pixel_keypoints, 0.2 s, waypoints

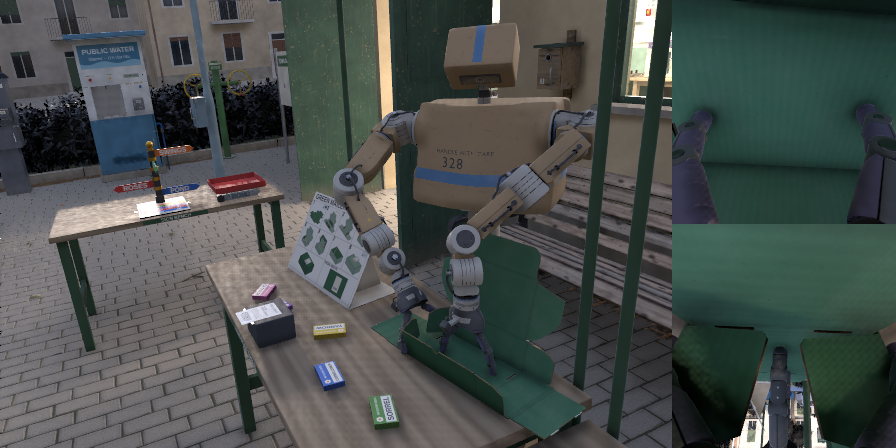R 253 307 1339, 43 87 -26, 82 -25 52, 126, tips 0 -92 133, 0 93 135. L 322 330 1249, 10 93 34, -65 -20 73, 126, tips 0 72 147, 0 -73 147. Base. Camera 800, -8 -94 -33

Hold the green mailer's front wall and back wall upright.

R576609492578685493615657490t500506505i500485508 L627637510607686505652717513t500497501i500521506 B500499500
